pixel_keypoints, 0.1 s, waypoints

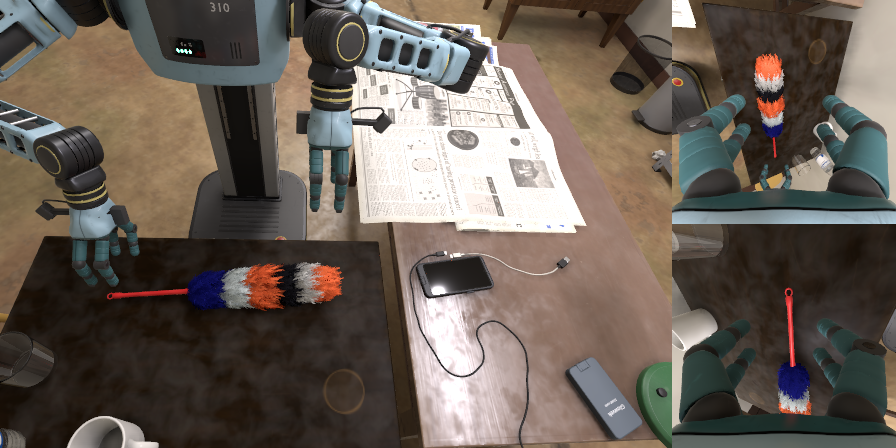R -415 74 690, -2 84 55, -1 -55 84, 69, tips 19 -43 131, 19 43 131, -19 43 131, -19 -42 131. L -17 -58 604, -7 84 53, 7 54 -84, 80, tips 19 48 131, 19 -48 131, -19 -48 131, -19 48 131. Camera 755, 9 -54 -84

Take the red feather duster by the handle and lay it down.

R235432439245548439274501452t500500500i500501500m500501500r500499500 L493336499t500500499i500500500m500500500r500500500
